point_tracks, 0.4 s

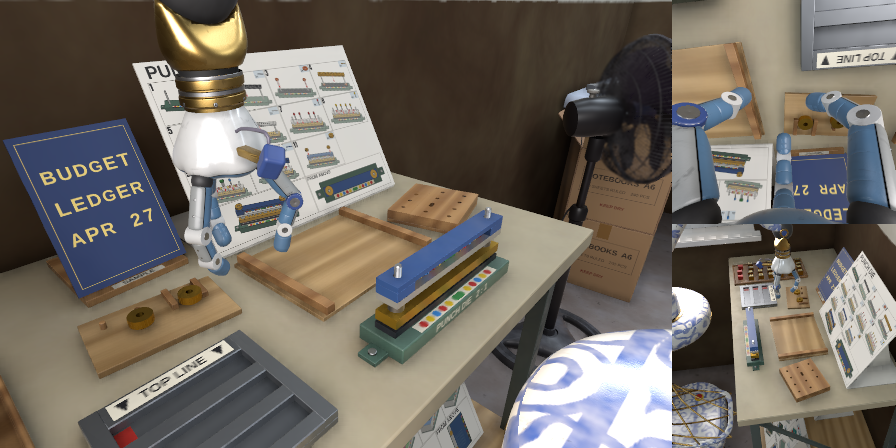R -106 23 461, 4 89 45, -98 12 -15, 60, tips 0 -45 147, 29 17 147, -30 17 147. Base. Camera 1126, -2 -90 -44
0: (218.8, 135.3, 0.407)
1: (274.2, 239.7, 0.467)
2: (199.0, 249.2, 0.455)
3: (0.000, -0.045, 0.147)
4: (0.029, 0.017, 0.147)
5: (-0.030, 0.017, 0.147)
base: (0.000, 0.000, 0.000)

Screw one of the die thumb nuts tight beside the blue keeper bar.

0: (128.6, 162.8, 0.409)
1: (182.0, 261.0, 0.476)
2: (125.1, 277.5, 0.448)
3: (0.000, -0.031, 0.145)
4: (0.017, 0.010, 0.143)
5: (-0.017, 0.010, 0.143)
